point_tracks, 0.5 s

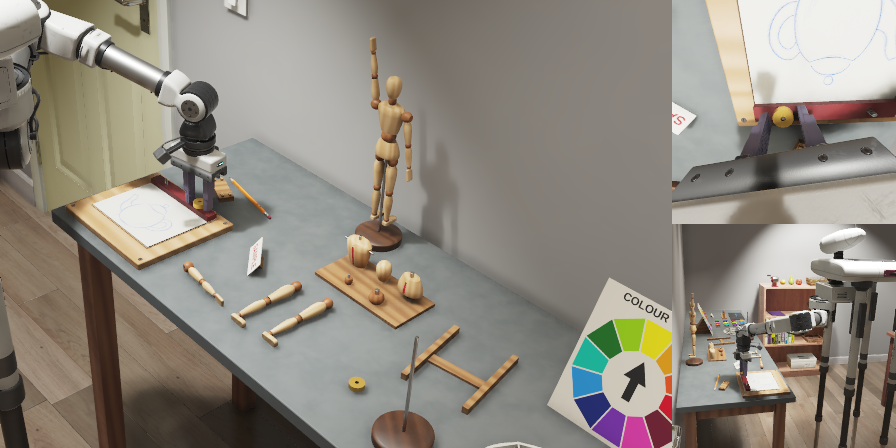R -281 -49 1905, -7 83 55, -81 -36 45, 38. Base. Camera 1056, 6 -84 -54
0: (197.4, 148.0, 1.839)
1: (208.8, 204.3, 1.891)
2: (187.7, 194.4, 1.918)
base: (0.000, 0.000, 0.000)

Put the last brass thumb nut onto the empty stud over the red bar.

0: (210.6, 146.2, 1.788)
1: (223.4, 203.0, 1.844)
2: (198.5, 195.1, 1.863)
